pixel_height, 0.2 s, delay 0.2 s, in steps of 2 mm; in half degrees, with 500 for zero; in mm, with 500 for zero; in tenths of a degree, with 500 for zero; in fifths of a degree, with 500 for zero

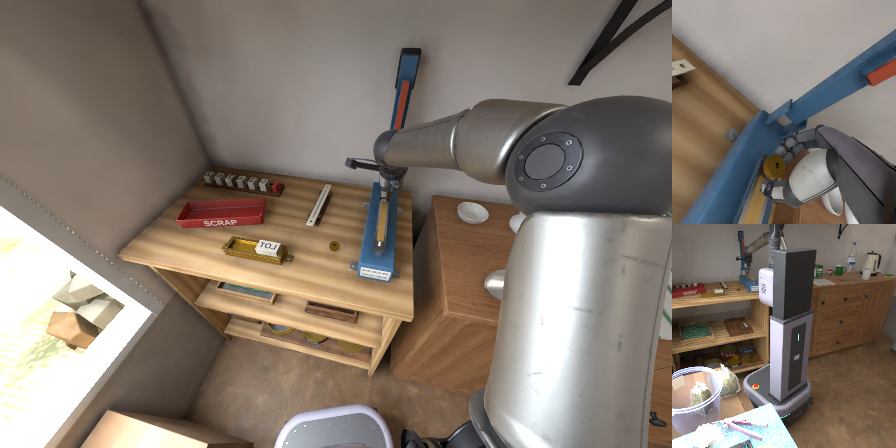R 139 383 487, 0 100 -1, 46 1 89, 32, tips 12 17 104, 20 61 105, 5 62 105, -8 33 54. Base. Head -7 46. Camera 1283, 0 72 70, 100 0 0

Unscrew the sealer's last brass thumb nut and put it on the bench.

R385193450501610499492t500505500i499496500m500495500r500500501 B500500500 E500500
